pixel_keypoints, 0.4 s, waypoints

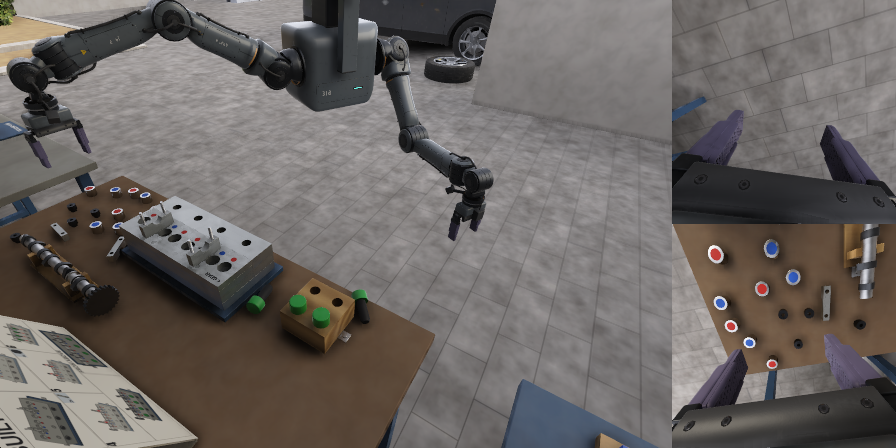R -736 -188 978, -1 79 61, -55 50 -67, 94. L 446 26 1257, -1 79 61, 86 -30 40, 94. Base. Camera 1526, 1 -79 -61

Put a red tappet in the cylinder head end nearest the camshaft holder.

R213338507 L632472506 B500500500
